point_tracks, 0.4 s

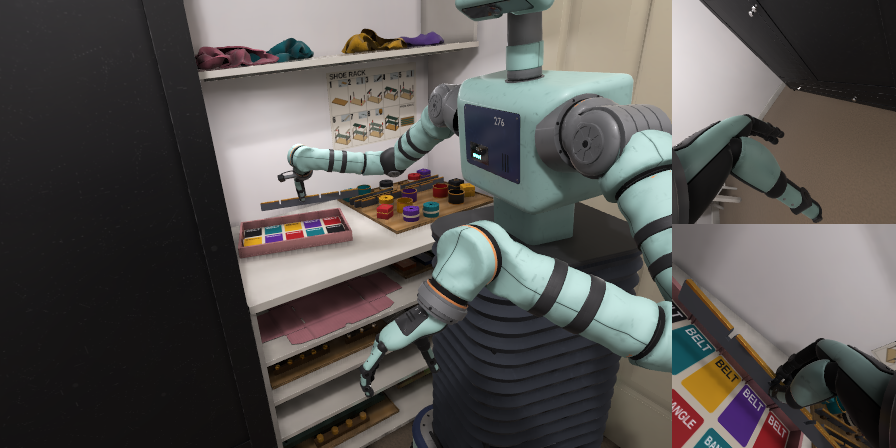R -117 -91 1436, 13 88 46, -23 -43 87, 0, tips 13 33 104, 18 46 105, 3 46 105. L 91 211 571, 9 91 40, 97 -18 19, 81, tips 13 10 103, 18 -89 104, 3 -90 105. Base. Camera 590, -9 -91 -40
0: (295.7, 165.0, 1.381)
1: (302.0, 198.3, 1.428)
2: (301.1, 196.1, 1.445)
3: (0.013, 0.033, 0.104)
4: (0.018, 0.046, 0.105)
5: (0.003, 0.046, 0.105)
10: (397.7, 302.4, 0.523)
11: (433.6, 365.6, 0.580)
12: (366.0, 383.5, 0.561)
13: (0.013, 0.010, 0.103)
14: (0.018, -0.089, 0.104)
15: (0.003, -0.090, 0.105)
base: (0.000, 0.000, 0.000)

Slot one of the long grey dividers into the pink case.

0: (276.6, 177.8, 1.351)
1: (283.7, 211.2, 1.400)
2: (283.2, 208.8, 1.417)
3: (0.014, 0.043, 0.101)
4: (0.017, 0.038, 0.102)
5: (0.004, 0.041, 0.103)
10: (397.8, 302.9, 0.523)
11: (433.7, 366.0, 0.580)
12: (366.1, 383.9, 0.561)
